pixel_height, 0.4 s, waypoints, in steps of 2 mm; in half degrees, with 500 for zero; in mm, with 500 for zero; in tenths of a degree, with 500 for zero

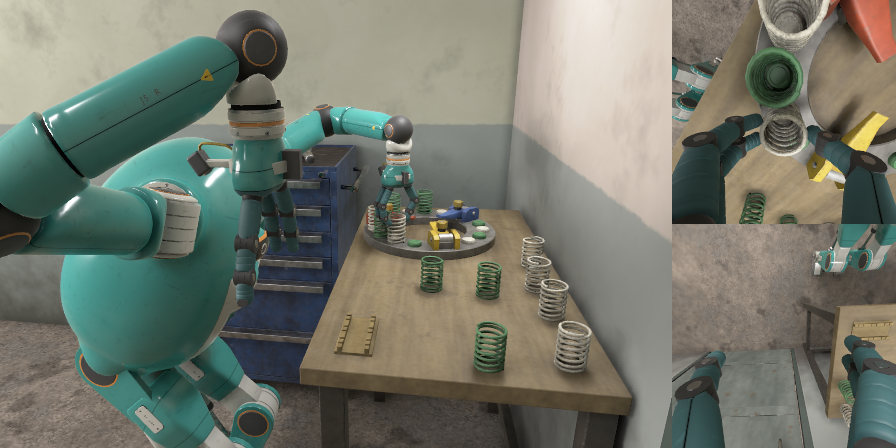R -85 218 525, 0 100 0, 17 0 98, 126, tips 0 -75 146, 12 74 147, -12 74 147. L 155 394 1246, 0 100 0, 90 1 43, 46, tips 0 32 145, 12 -31 146, -12 -31 146. Base. Camera 1287, -1 31 95, 100 2 0

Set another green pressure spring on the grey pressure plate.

R266262535 L399210459500503500511t500505500i500495500m500494500 B500500500
